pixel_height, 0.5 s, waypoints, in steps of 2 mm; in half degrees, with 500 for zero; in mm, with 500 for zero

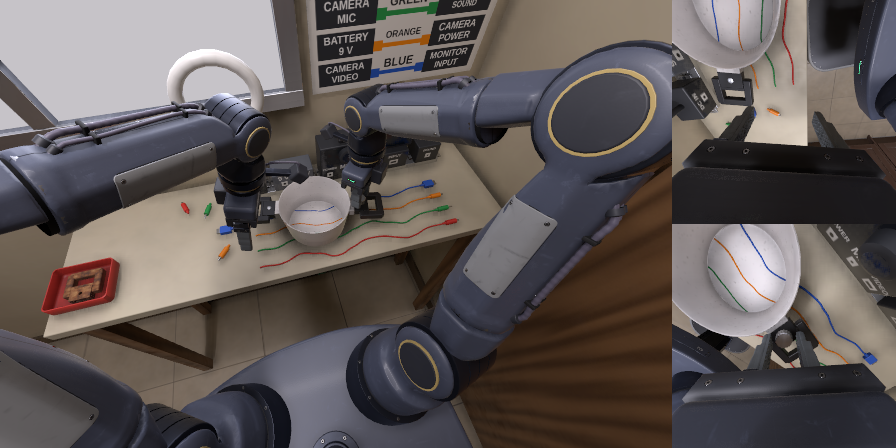R 57 508 416, 0 100 0, 48 0 87, 34. L -168 456 303, -17 98 -1, 5 -1 -100, 84. Camera 1409, 0 83 55, 100 0 0

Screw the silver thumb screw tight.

R360195451500451500500
